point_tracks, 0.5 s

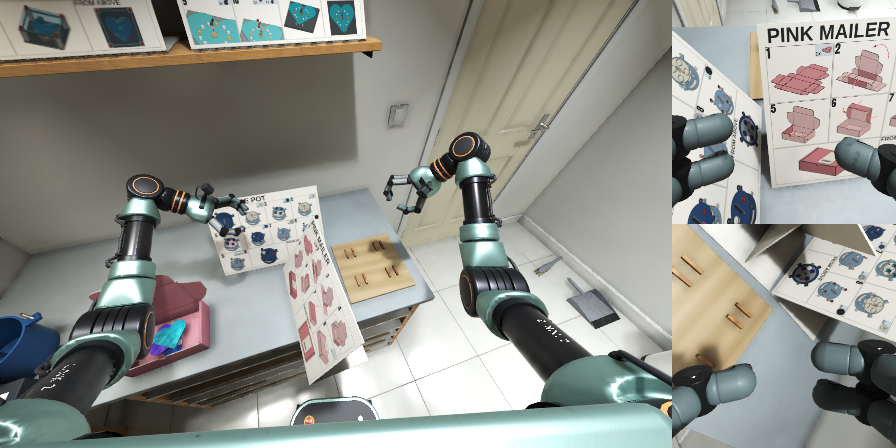R 172 -63 679, -60 46 65, -71 -69 -17, 28, tips 0 -23 130, 12 22 131, -12 23 131. L -272 -13 667, 81 26 53, 18 75 -64, 54, tips 0 36 134, 12 -35 135, -12 -35 134. Base. Head -3 48. Camera 1619, 0 -67 -75
0: (426.3, 178.9, 0.601)
1: (397.1, 207.8, 0.683)
2: (386.5, 196.5, 0.675)
3: (0.000, -0.023, 0.130)
4: (0.012, 0.022, 0.131)
5: (-0.012, 0.023, 0.131)
10: (198.3, 206.6, 0.604)
11: (242.8, 228.1, 0.644)
12: (244.8, 209.9, 0.691)
13: (0.000, 0.036, 0.134)
14: (0.012, -0.035, 0.135)
15: (-0.012, -0.035, 0.134)
base: (0.000, 0.000, 0.000)
head: (-0.051, 0.839)

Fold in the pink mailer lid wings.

0: (426.0, 179.0, 0.600)
1: (396.8, 207.8, 0.682)
2: (386.3, 196.6, 0.674)
10: (197.7, 206.9, 0.603)
11: (242.3, 228.4, 0.643)
12: (244.3, 210.0, 0.691)
14: (0.012, -0.036, 0.135)
base: (-0.052, 0.148, 0.133)
